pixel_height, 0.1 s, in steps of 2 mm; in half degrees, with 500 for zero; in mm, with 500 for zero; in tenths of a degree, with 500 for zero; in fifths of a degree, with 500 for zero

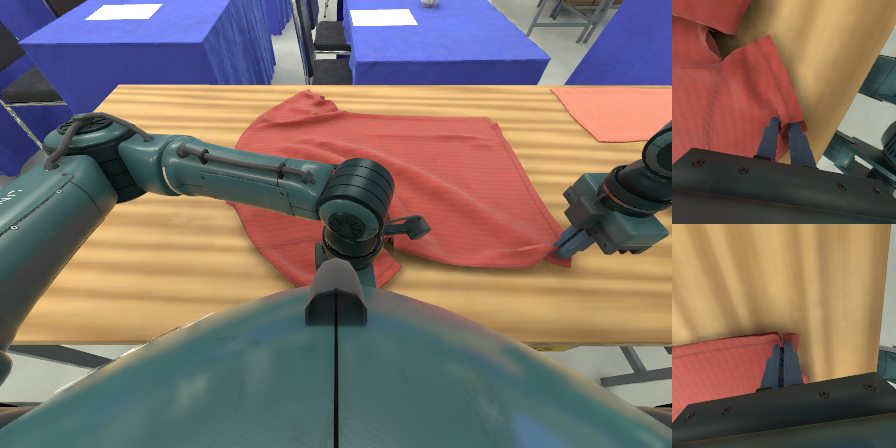R 382 390 233, 1 100 -2, 1 -2 -100, 3. L 18 402 167, -1 100 -1, 6 -1 -100, 16. Base. Head 0 54. Camera 1218, 0 81 59, 100 0 0

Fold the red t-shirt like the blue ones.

R563247414500500500497 L345286407501500500494 B500500500 E500500
